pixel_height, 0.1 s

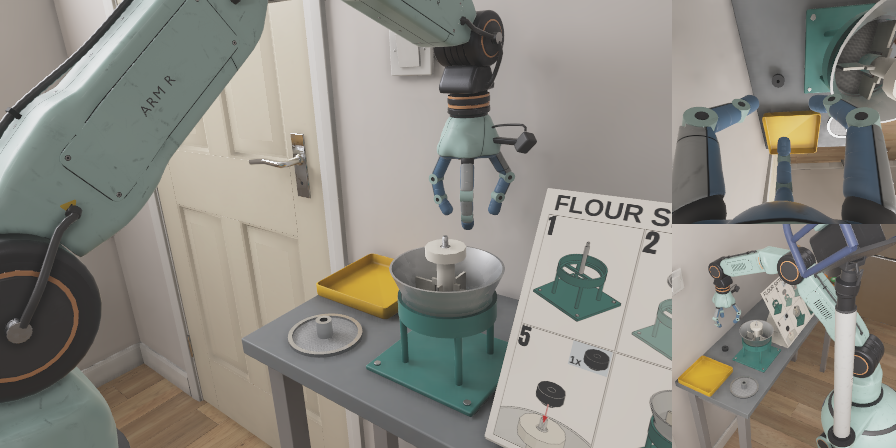R 183 273 763, 1 100 1, -97 1 -23, 64, tips 0 -40 146, 35 20 147, -35 20 146. Base. Camera 457, -3 34 94, 100 9 0

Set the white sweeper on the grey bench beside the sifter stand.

R464191224499511501501t500499500i501500499m500500500 B500500500
